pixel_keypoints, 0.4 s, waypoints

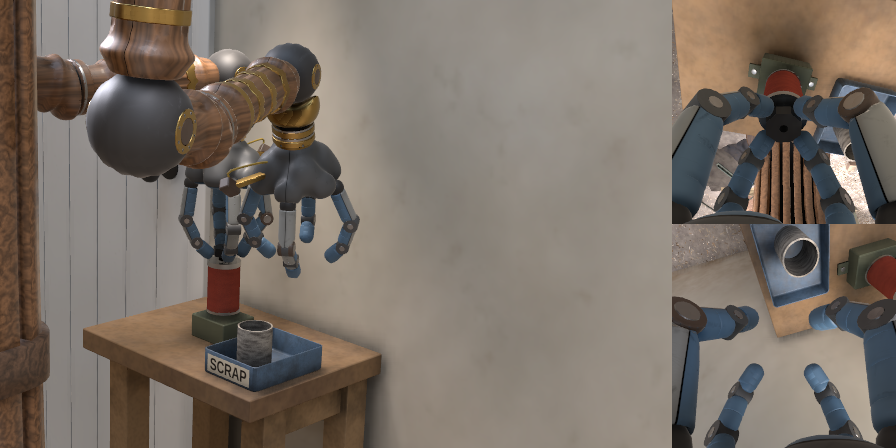R -54 37 1660, 3 85 52, 17 -52 84, 74, tips 0 -47 179, 46 0 178, 0 46 179, -46 0 179. L -182 38 1840, -5 97 24, 96 -2 28, 35, tips 0 27 179, 28 0 179, 0 -28 179, -29 0 179. Camera 1450, 5 -97 -24

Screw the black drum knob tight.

R459429500457560501469512499t500500500i500500500m500499500r500500500 L390427500401533497377534503t500488495i485500493m500517492r515500493
